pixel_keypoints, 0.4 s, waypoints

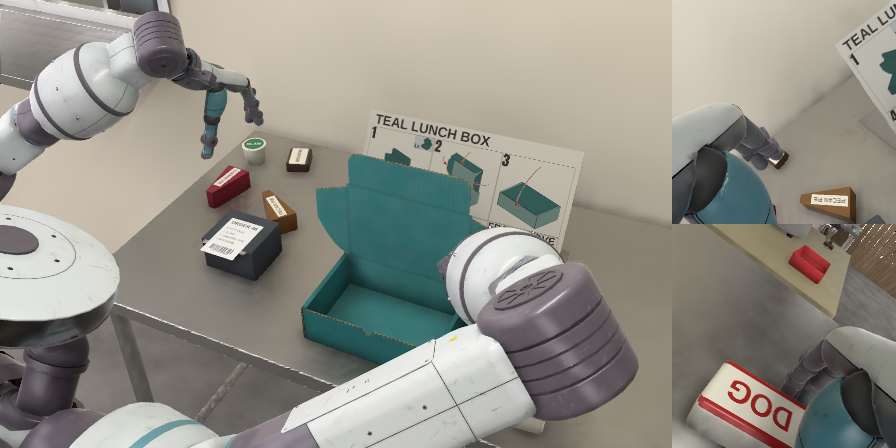R 331 256 1269, 5 79 61, 91 21 -35, 75, tips 21 10 154, 30 106 155, 6 106 154. L -199 -174 1475, 5 79 61, -55 53 -65, 119, tips 22 14 152, 30 -130 154, 6 -130 154. Base. Camera 1023, -5 -79 -61

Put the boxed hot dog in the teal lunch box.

R707653500673719499725741501t500505500i500495500m500493500 L387278500 B500500500
